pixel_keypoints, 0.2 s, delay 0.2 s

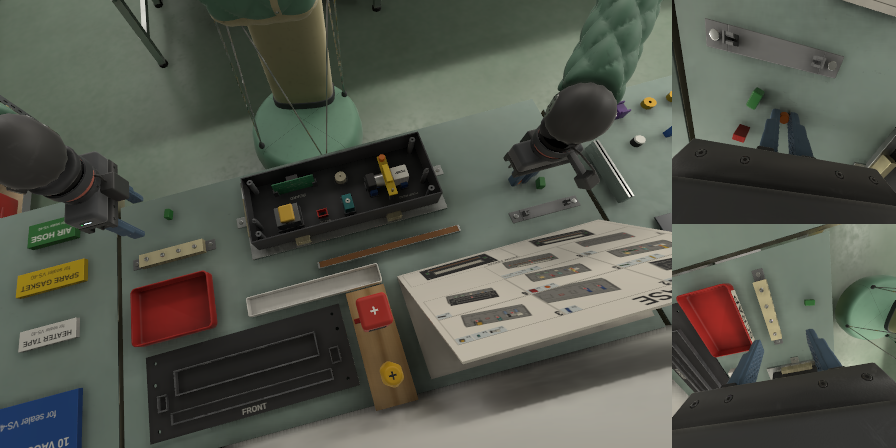R -360 -16 590, 9 34 94, -24 -91 35, 60. L 387 -96 694, 9 34 94, -97 26 0, 13. Camera 665, -8 -34 -94

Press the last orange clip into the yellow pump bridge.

R245441500300516500299456500 L700363420667420433676416433
